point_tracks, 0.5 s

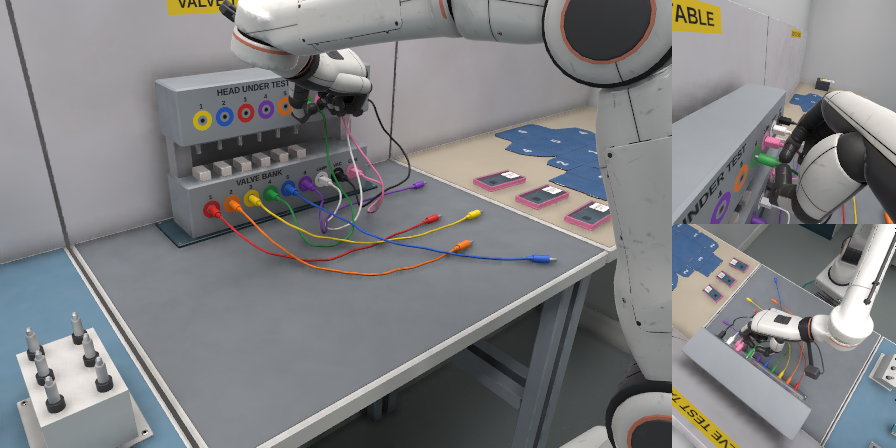R -32 -201 957, -14 48 87, 77 -50 40, 0, tips 24 54 155, 26 77 157, 9 62 104, -14 57 93, -30 56 84. Base. Camera 1312, 1 -89 -45
0: (325.5, 61.4, 0.852)
1: (312.8, 113.2, 0.953)
2: (321.5, 108.6, 0.961)
3: (0.024, 0.054, 0.155)
4: (0.026, 0.077, 0.157)
5: (0.009, 0.062, 0.104)
6: (-0.014, 0.057, 0.093)
7: (-0.030, 0.056, 0.084)
base: (0.000, 0.000, 0.000)

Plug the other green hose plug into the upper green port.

0: (323.9, 60.9, 0.854)
1: (311.0, 112.3, 0.954)
2: (319.8, 107.7, 0.962)
3: (0.025, 0.060, 0.152)
4: (0.027, 0.070, 0.153)
5: (0.009, 0.062, 0.099)
6: (-0.014, 0.058, 0.088)
7: (-0.030, 0.057, 0.080)
